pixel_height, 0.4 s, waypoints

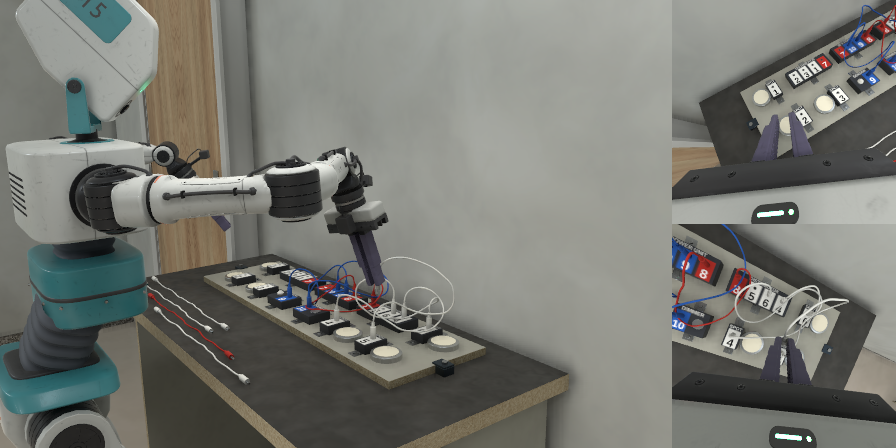R 72 398 1297, 28 96 5, 74 -18 -64, 10. L -330 374 1785, 56 82 11, 19 0 -98, 19. Base. Camera 554, -1 21 98, 100 3 0

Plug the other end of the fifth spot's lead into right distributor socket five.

R377269149528515486490 L224224179 B500500500
